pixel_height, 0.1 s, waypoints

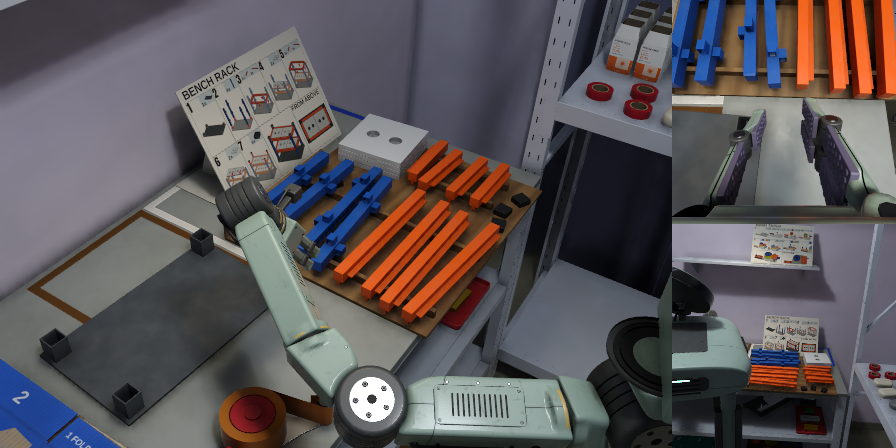R -51 889 1014, 30 82 50, 84 2 -54, 39. Base. Camera 1043, 1 63 78, 100 -2 0

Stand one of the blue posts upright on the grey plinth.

R256262131509480495500
